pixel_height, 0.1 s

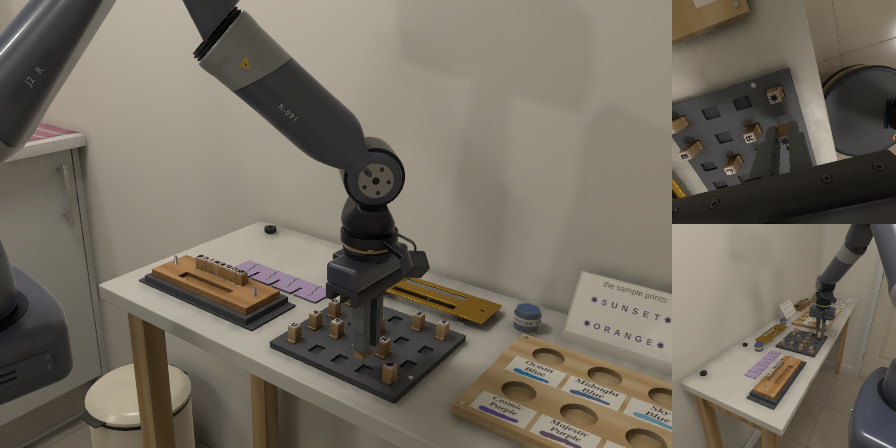R 44 435 727, 0 100 0, -62 0 -79, 13. Camera 493, 0 36 93, 100 -1 0

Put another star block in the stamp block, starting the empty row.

R347310086500500500494
